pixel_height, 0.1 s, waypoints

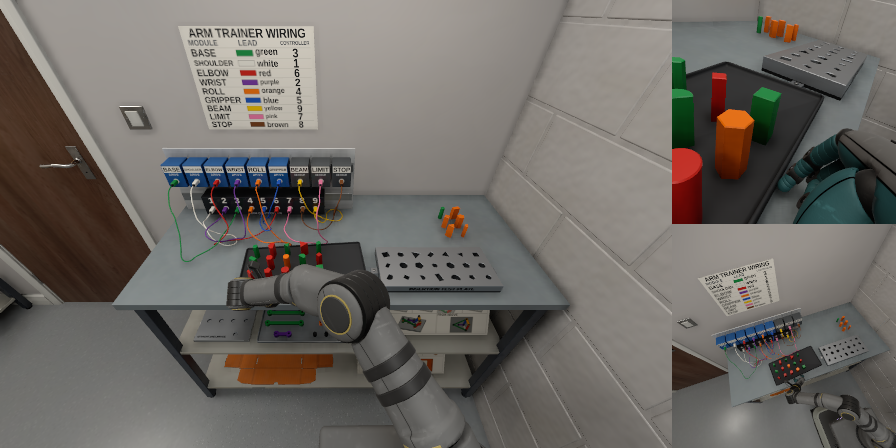R -117 654 483, -6 85 52, 99 0 10, 28, tips 13 11 105, 13 68 105, 5 36 62. Base. Camera 667, 0 63 77, 100 0 0

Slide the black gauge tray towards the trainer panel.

R295288038501500500489t500506500i500494500m500500499 B500500500
